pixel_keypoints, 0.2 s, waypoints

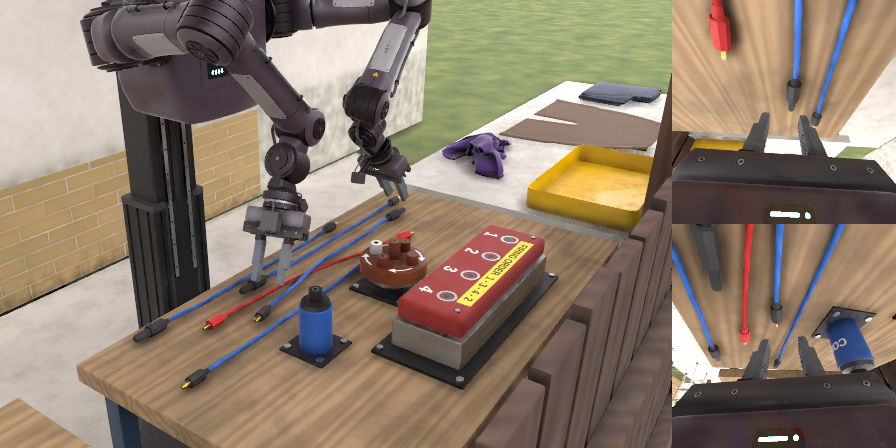R -121 94 1219, -16 98 -10, 95 12 -27, 36. L 142 -74 1606, 36 63 69, -74 -26 62, 36. Base. Camera 1534, 1 -91 -42

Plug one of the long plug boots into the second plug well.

R443490507415582508441590505 L540408501545453503565462504 B500500500
